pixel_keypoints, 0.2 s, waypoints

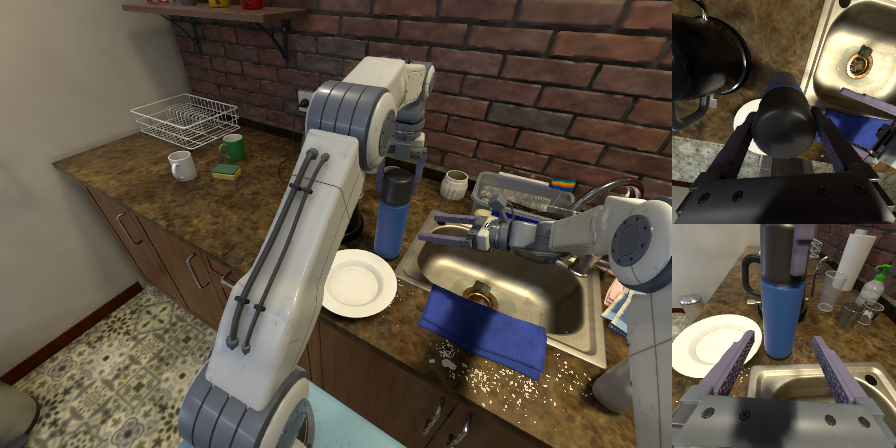R 235 7 717, -73 -10 67, 62 -50 61, 80. L 149 -88 715, 0 76 65, 97 15 -18, 73. Camera 621, 0 -76 -65

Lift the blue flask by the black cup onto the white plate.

R665503411599512448622484441 L569359473578435477544429475
